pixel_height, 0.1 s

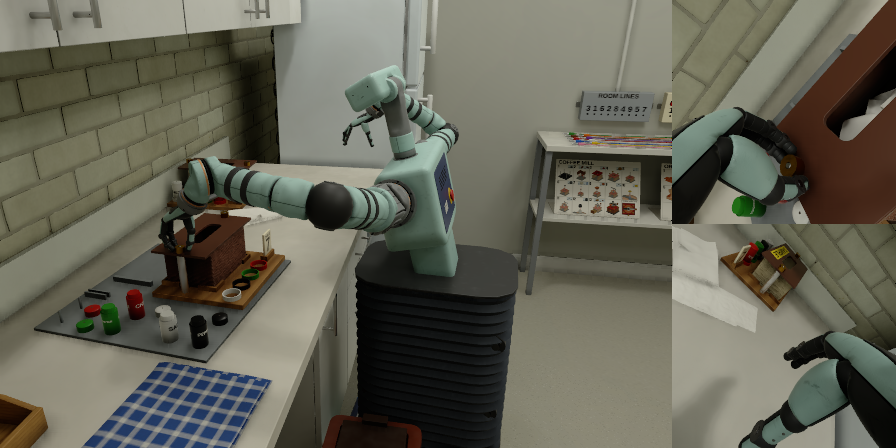R 76 447 1845, 0 100 0, -95 0 30, 81, tips 13 -10 103, 18 89 104, 3 90 105. L -360 499 1089, 1 100 -1, 95 -1 -30, 24, tips 13 -21 104, 20 -58 105, 5 -58 105. Base. Camera 640, 0 38 93, 100 1 0

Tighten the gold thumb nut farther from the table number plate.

R357143193500500500500t500500500 L179245142501452500484t501487497i499507499m500507498 B500500500
